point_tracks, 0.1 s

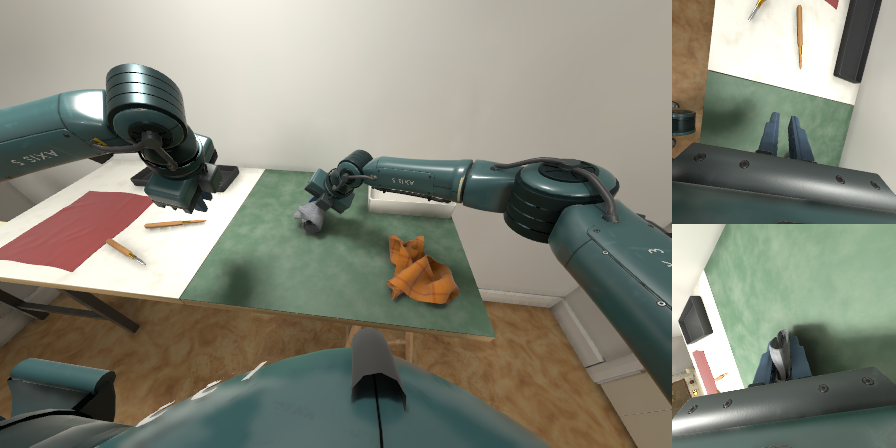R -61 -50 627, -49 30 82, 80 53 29, 16. L -248 -44 417, -27 35 90, 14 -90 40, 14. Base. Camera 1174, 0 -72 -70
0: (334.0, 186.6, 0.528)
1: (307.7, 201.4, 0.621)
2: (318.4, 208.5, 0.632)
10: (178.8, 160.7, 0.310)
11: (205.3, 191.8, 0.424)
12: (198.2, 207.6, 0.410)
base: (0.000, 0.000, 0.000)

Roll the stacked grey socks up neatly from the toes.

0: (334.5, 186.0, 0.527)
1: (302.2, 197.1, 0.615)
2: (324.9, 212.0, 0.637)
10: (178.8, 160.7, 0.310)
11: (207.6, 186.5, 0.429)
12: (195.6, 213.4, 0.406)
